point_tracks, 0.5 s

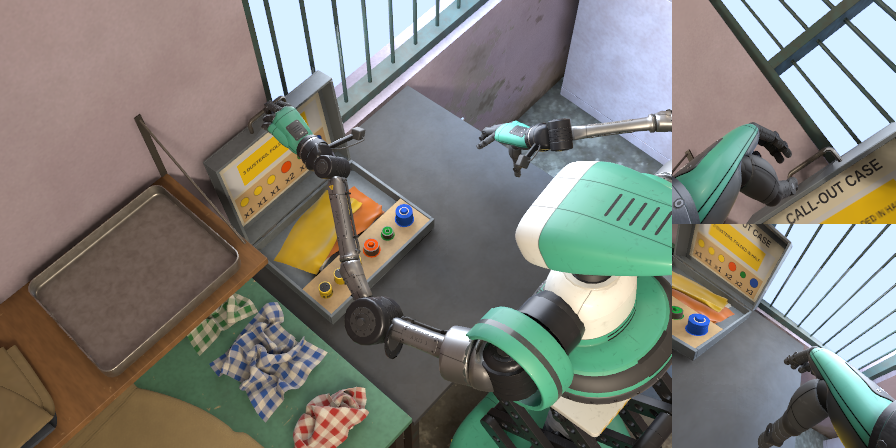R 407 -164 1966, -6 48 88, -71 -64 30, 96, tips 15 -12 123, 21 105 124, 4 107 125, -13 107 122, -28 104 102. L -132 -234 1793, -44 -13 89, 48 80 35, 28, tips 15 -25 124, 24 -68 126, 6 -68 125, -10 -40 66, -21 -39 59. Base. Camera 1751, -10 -55 -83
0: (510.7, 129.1, 1.861)
1: (516.5, 171.6, 1.949)
2: (480.5, 143.0, 1.984)
3: (0.015, -0.012, 0.123)
4: (0.021, 0.105, 0.124)
5: (0.004, 0.107, 0.125)
6: (-0.013, 0.107, 0.122)
7: (-0.028, 0.104, 0.102)
10: (297.8, 120.3, 1.686)
11: (282.4, 128.7, 1.801)
12: (271.6, 110.8, 1.785)
13: (0.015, -0.025, 0.124)
14: (0.024, -0.068, 0.126)
15: (0.006, -0.068, 0.125)
16: (-0.010, -0.040, 0.066)
17: (-0.021, -0.039, 0.059)
base: (0.000, 0.000, 0.000)

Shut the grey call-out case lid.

0: (510.6, 129.0, 1.861)
1: (516.4, 171.6, 1.949)
2: (480.5, 143.0, 1.984)
4: (0.022, 0.106, 0.124)
6: (-0.012, 0.106, 0.122)
7: (-0.028, 0.105, 0.102)
10: (294.9, 115.0, 1.697)
11: (278.2, 121.9, 1.811)
12: (267.9, 104.0, 1.793)
15: (0.006, -0.068, 0.126)
